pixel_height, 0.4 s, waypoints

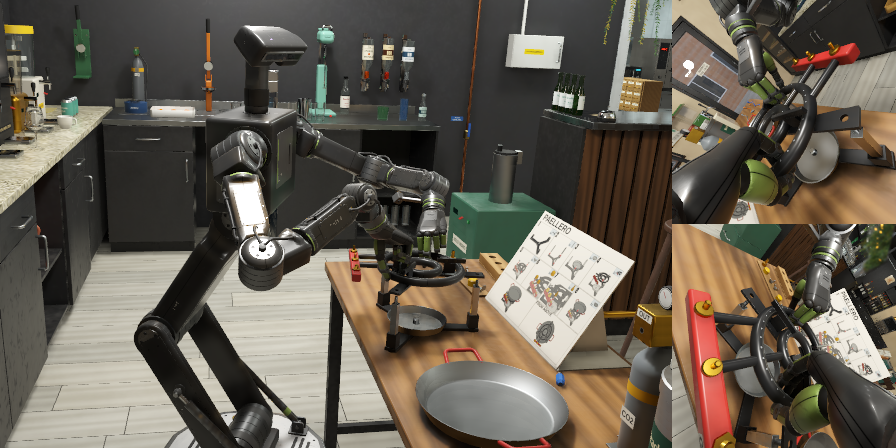R 161 566 1507, 11 98 -19, 76 4 64, 14, tips 16 33 124, 25 62 126, 8 62 125, -10 43 56, -22 41 51. L 270 584 1663, 13 97 -19, 29 15 94, 0, tips 16 -42 122, 23 -53 125, 7 -47 122, -10 -43 56, -22 -42 51. Base. Camera 734, 1 28 96, 100 -5 0

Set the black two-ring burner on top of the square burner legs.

R391274168497500496487t500529487i495482492m498484492r500499499l501499501 L427261148496501496500t495477489i498513495m498507496r500500500l501501500 B500500500
